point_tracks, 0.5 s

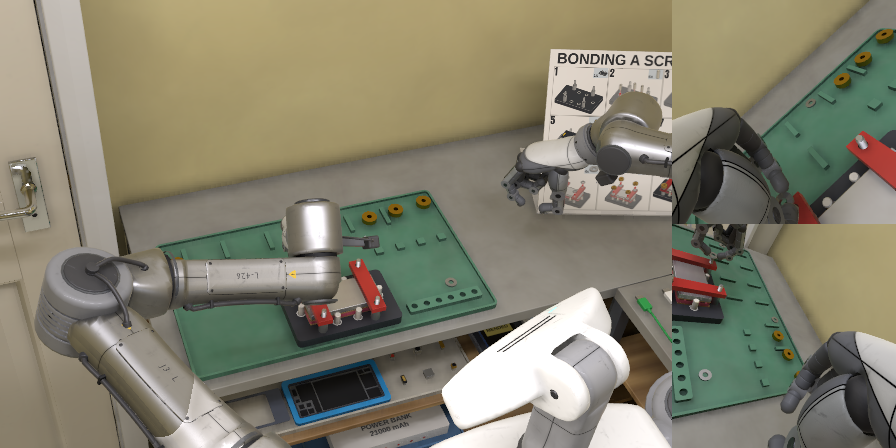R 323 -29 1571, -5 72 69, -90 -34 28, 11, tips 16 31 122, 18 70 124, 7 47 80, -11 43 71. L -43 73 1540, -5 71 71, 17 70 -69, 3, tips 17 -38 123, 19 -66 124, 7 -47 72, -11 -45 65. Base. Camera 2049, 5 -72 -69
0: (545.6, 149.4, 1.487)
1: (539.6, 208.7, 1.566)
2: (521.6, 202.5, 1.575)
3: (0.016, 0.031, 0.122)
4: (0.018, 0.070, 0.124)
5: (0.007, 0.047, 0.080)
6: (-0.011, 0.043, 0.071)
10: (310.8, 215.3, 1.455)
11: (309.2, 273.4, 1.532)
12: (307.1, 263.0, 1.548)
13: (0.017, -0.038, 0.123)
14: (0.019, -0.066, 0.124)
15: (0.007, -0.047, 0.072)
16: (-0.011, -0.045, 0.065)
base: (0.000, 0.000, 0.000)

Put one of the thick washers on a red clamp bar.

0: (545.6, 149.3, 1.487)
1: (539.7, 208.7, 1.566)
2: (521.7, 202.5, 1.575)
3: (0.016, 0.032, 0.122)
5: (0.006, 0.047, 0.080)
10: (310.8, 219.2, 1.462)
11: (309.1, 276.3, 1.539)
12: (307.2, 267.0, 1.553)
13: (0.017, -0.043, 0.121)
14: (0.019, -0.062, 0.122)
15: (0.007, -0.047, 0.073)
16: (-0.011, -0.044, 0.065)
